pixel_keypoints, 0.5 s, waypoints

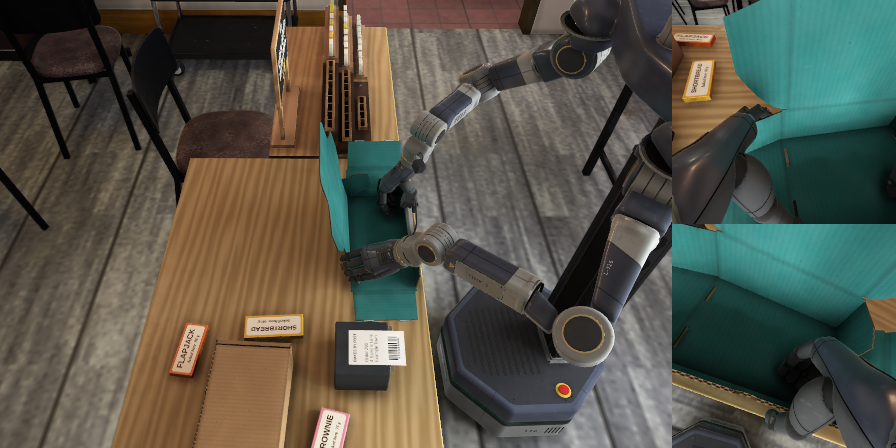R 171 -36 1367, 30 79 54, -94 15 31, 43, tips 14 16 124, 21 75 125, 4 73 124, -12 69 121, -28 72 109. L 99 67 1232, 8 6 99, 97 -25 -6, 96, tips 15 34 109, 21 -130 107, 4 -127 111, -13 -128 107, -30 -122 87. Base. Camera 1843, 0 -65 -76

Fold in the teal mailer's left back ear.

R553421500575475501554481499t501503500i500500500m500501501r500501500l500500500 L555540510572536514526550505t500502497i500500500m500497498r500498497l499497496 B500500500
